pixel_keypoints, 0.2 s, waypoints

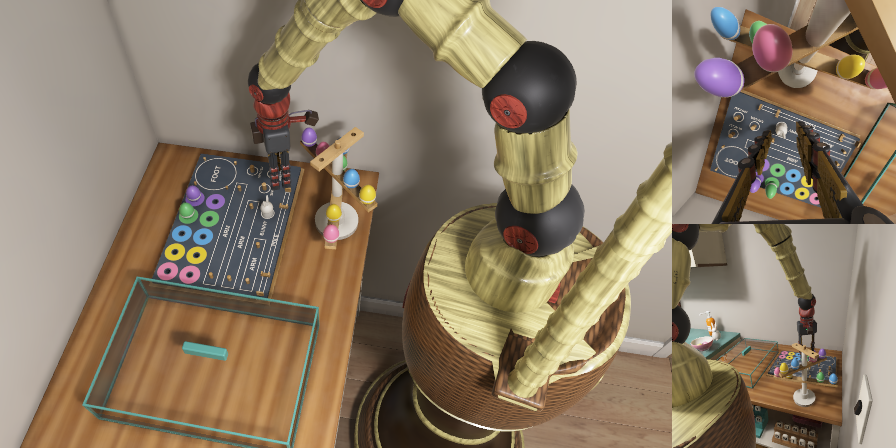R -132 -117 1347, -2 55 83, 25 81 -53, 40. Base. Camera 1236, 1 -56 -83

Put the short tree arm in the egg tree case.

R449347470448389472456418472 B500500500
